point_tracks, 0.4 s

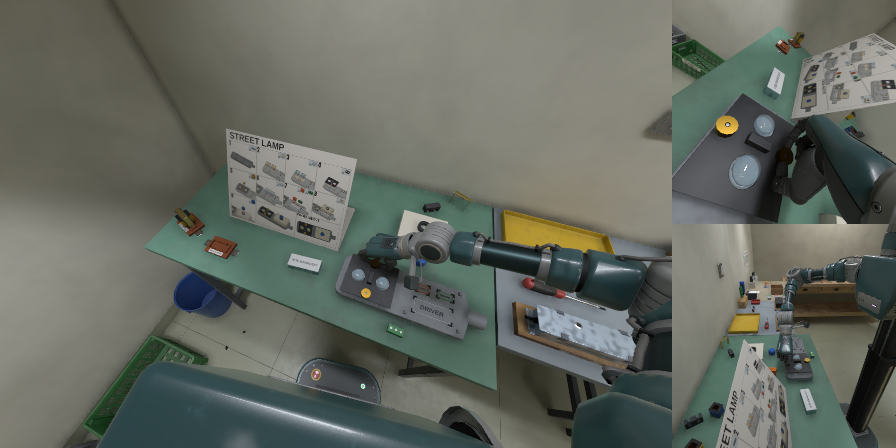R 115 121 667, -2 56 83, -90 -38 24, 10, tips 16 30 106, 18 64 109, 7 45 63, -10 43 56, -22 41 51. Base. Camera 1511, 0 -57 -82
0: (381.0, 244.1, 0.568)
1: (378.2, 265.7, 0.663)
2: (368.8, 261.5, 0.671)
3: (0.016, 0.030, 0.106)
4: (0.018, 0.064, 0.109)
5: (0.007, 0.045, 0.063)
6: (-0.010, 0.043, 0.056)
7: (-0.022, 0.041, 0.051)
base: (0.000, 0.000, 0.000)

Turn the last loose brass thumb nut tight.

0: (381.2, 244.1, 0.568)
1: (376.7, 265.2, 0.664)
2: (370.5, 262.1, 0.669)
3: (0.019, 0.045, 0.099)
4: (0.021, 0.048, 0.099)
6: (-0.011, 0.043, 0.056)
7: (-0.021, 0.041, 0.051)
